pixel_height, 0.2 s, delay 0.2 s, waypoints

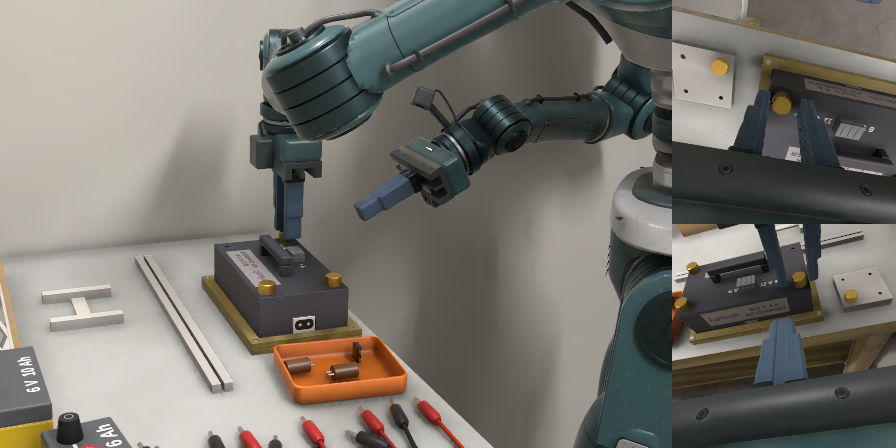R 48 352 1181, -82 46 -33, -38 -1 92, 0. L -50 370 1164, 0 100 1, 36 1 -93, 26. Base. Camera 451, 1 30 95, 100 -3 0

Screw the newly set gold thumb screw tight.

R365208099500500500501 L286224080500501500484 B500500500
